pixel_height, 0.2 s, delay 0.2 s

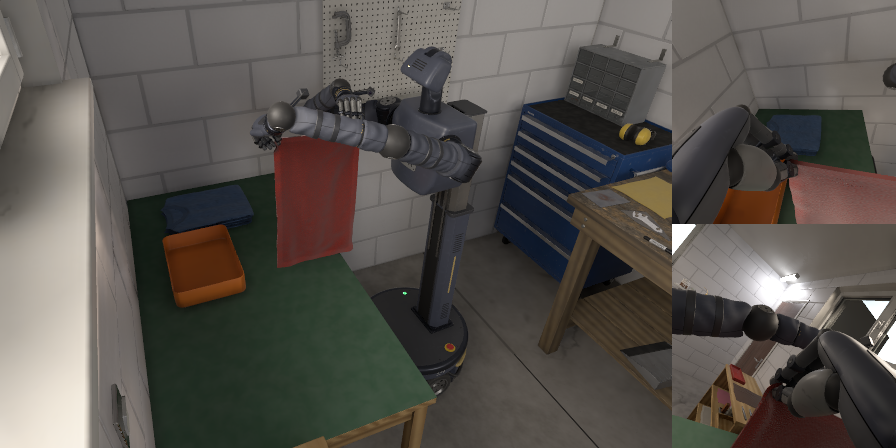R 74 624 1423, 14 64 -76, 12 -77 -63, 0, tips 14 42 124, 22 52 126, 4 44 124, -13 47 122, -27 49 109. L -175 625 1316, 16 87 47, 78 18 -60, 0, tips 16 -40 125, 22 -52 126, 3 -45 124, -12 -47 122, -28 -49 109. Base. Camera 1333, 0 58 82, 100 -1 0

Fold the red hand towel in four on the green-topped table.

R359130695500500500500t505531484i497479491m501493496r500501500l500500500 L276145695500499500500t504465482i496521491m502507496r500500500l500500500 B500500500
